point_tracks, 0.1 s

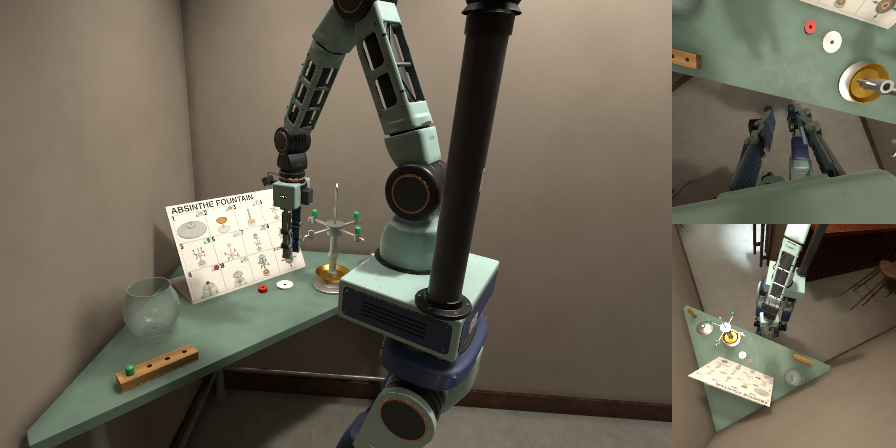R -118 62 1052, -5 93 35, 32 -32 89, 35. Base. Camera 658, 5 -94 -35
0: (290.8, 203.1, 1.009)
1: (285.9, 250.4, 1.027)
2: (294.6, 242.7, 1.076)
base: (0.000, 0.000, 0.000)

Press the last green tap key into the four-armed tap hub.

0: (273.2, 212.1, 0.983)
1: (269.4, 260.7, 1.000)
2: (276.4, 251.9, 1.051)
